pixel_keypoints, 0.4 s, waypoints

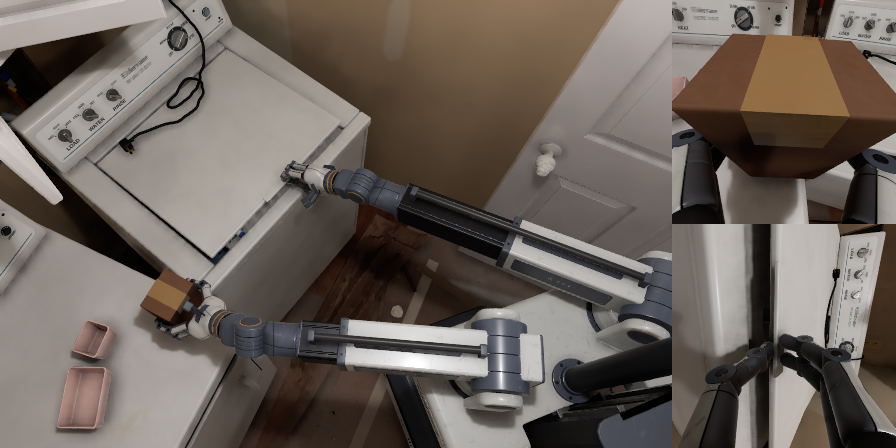R -124 -124 1370, -76 -15 64, -46 -57 -68, 2, tips 0 -17 148, 12 2 144, -12 2 144. L -359 181 1181, -78 -17 60, 45 -83 34, 88, tips 0 55 146, 12 -50 147, -12 -50 147. Camera 1270, 1 -38 -92

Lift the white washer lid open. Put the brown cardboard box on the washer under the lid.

R479402438445399439442393443t500523490i500497499m500497499 L406590527384544524361593530t500476499i500520499m500520499
